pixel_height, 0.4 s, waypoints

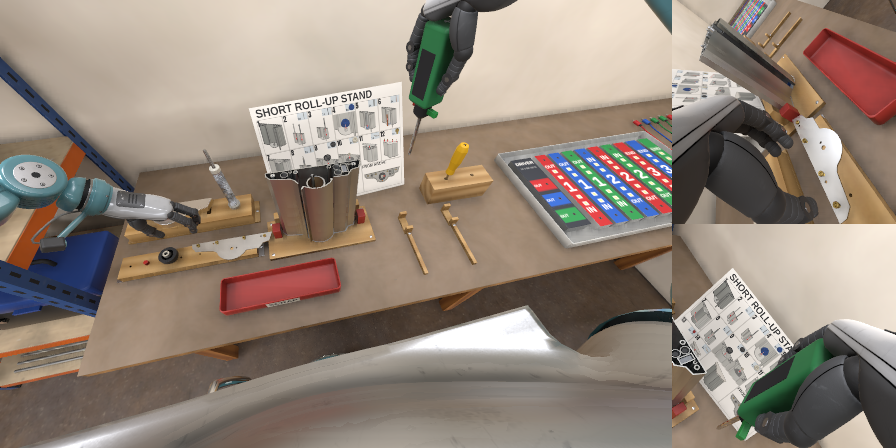R 145 196 398, -1 100 0, -53 0 85, 36, tips 15 20 124, 23 71 125, 7 71 125. L -362 474 294, -2 99 11, -96 1 -28, 56, tips 15 -13 124, 24 -83 126, 6 -85 125. Base. Camera 623, 0 84 55, 100 0 0

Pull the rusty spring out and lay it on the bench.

R429076428500500500485t502531490i499484496m499484494 L195212204510496503467t500484500i500520500m500520500 B500500500
